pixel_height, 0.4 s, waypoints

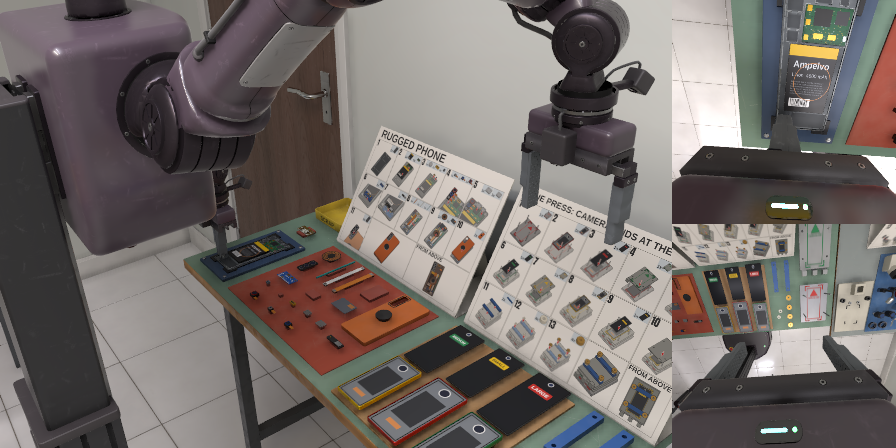R 254 385 724, 0 100 0, 57 0 -82, 110. L -318 805 1424, 0 100 0, 57 0 -82, 0. Base. Camera 838, -3 47 88, 100 6 0

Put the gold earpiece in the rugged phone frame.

R569214452500500500500 L257268043500502500526 B500500500
